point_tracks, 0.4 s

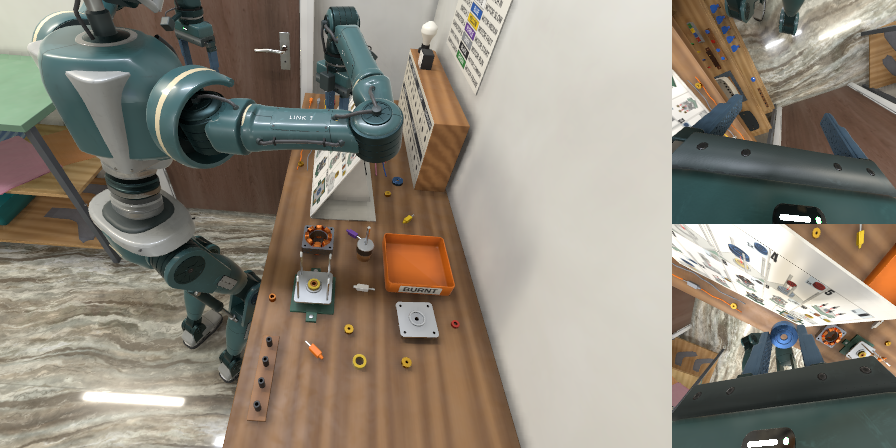R 0 -277 848, -6 69 72, 66 57 -49, 36. L -393 -458 971, -7 69 72, -81 -46 37, 110. Base. Camera 687, 7 -69 -72
0: (338.0, 66.1, 0.761)
1: (327.8, 110.0, 0.862)
2: (342.2, 119.0, 0.835)
10: (190.6, 20.1, 0.885)
11: (186.5, 60.2, 0.995)
12: (215.7, 73.1, 0.947)
base: (0.000, 0.000, 0.000)

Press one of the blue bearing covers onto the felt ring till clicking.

0: (318.1, 87.0, 0.814)
1: (313.9, 126.1, 0.915)
2: (319.4, 134.8, 0.887)
10: (190.6, 20.2, 0.885)
11: (186.5, 60.2, 0.995)
12: (215.7, 73.1, 0.947)
